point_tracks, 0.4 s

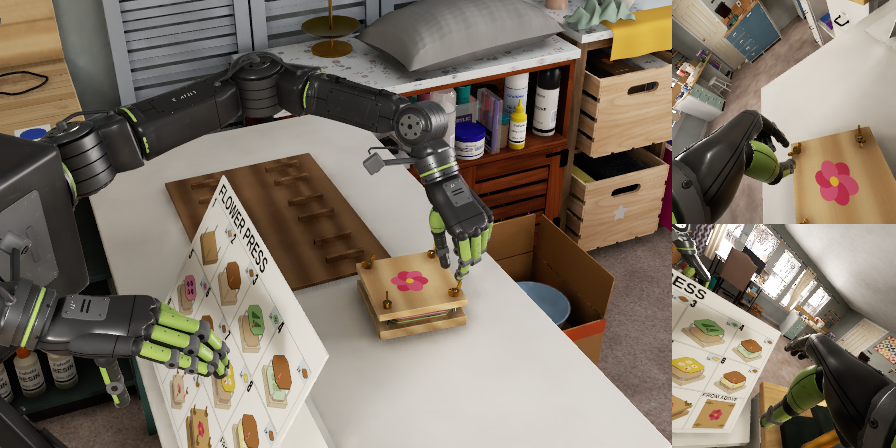R -171 154 890, 45 73 51, 89 -42 -19, 96, tips 15 -12 123, 21 106 124, 4 107 125, -13 107 122, -28 105 102. L 178 65 1323, 3 84 54, -54 -44 71, 10, tips 15 -29 124, 17 -64 125, 7 -44 74, -10 -40 66, -21 -39 59. Base. Camera 870, -4 -84 -54
0: (99.1, 292.6, 0.829)
1: (120.5, 395.4, 0.901)
2: (217.1, 351.6, 0.880)
3: (0.015, -0.012, 0.123)
4: (0.021, 0.106, 0.124)
5: (0.004, 0.107, 0.125)
6: (-0.013, 0.107, 0.122)
7: (-0.028, 0.105, 0.102)
10: (455.2, 198.2, 1.258)
11: (445.8, 261.1, 1.333)
12: (458.2, 270.3, 1.312)
13: (0.015, -0.029, 0.124)
14: (0.017, -0.064, 0.125)
15: (0.007, -0.044, 0.074)
16: (-0.010, -0.040, 0.066)
17: (-0.021, -0.039, 0.059)
base: (0.000, 0.000, 0.000)

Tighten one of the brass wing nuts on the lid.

0: (98.8, 291.6, 0.830)
1: (120.3, 394.4, 0.902)
2: (216.8, 350.6, 0.880)
3: (0.014, -0.012, 0.123)
5: (0.004, 0.106, 0.125)
7: (-0.029, 0.105, 0.102)
10: (437.8, 172.1, 1.313)
11: (427.6, 235.0, 1.386)
12: (443.1, 241.5, 1.369)
13: (0.015, -0.029, 0.125)
14: (0.016, -0.064, 0.125)
16: (-0.010, -0.040, 0.065)
17: (-0.021, -0.039, 0.060)
